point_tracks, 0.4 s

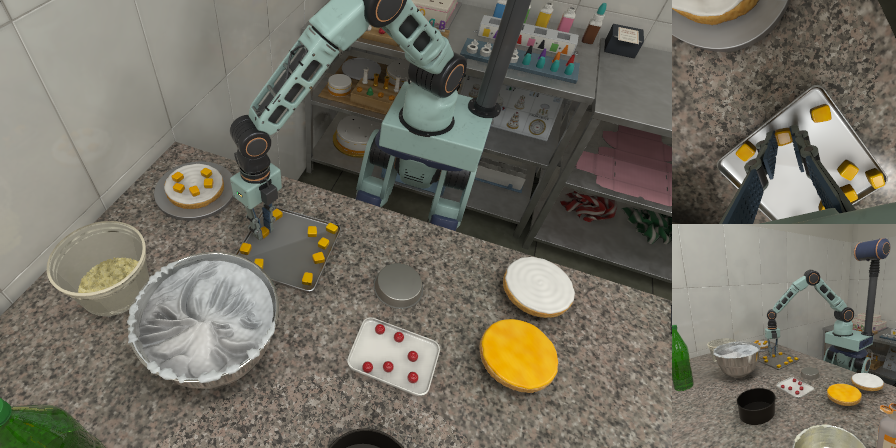R -178 9 1149, -3 65 76, 68 -55 49, 23. Base. Camera 1784, 3 -65 -76
0: (257.1, 192.3, 1.057)
1: (255.0, 231.5, 1.138)
2: (268.4, 221.8, 1.159)
base: (0.000, 0.000, 0.000)

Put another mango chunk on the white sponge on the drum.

0: (255.0, 184.0, 1.041)
1: (253.3, 224.3, 1.122)
2: (266.3, 214.9, 1.142)
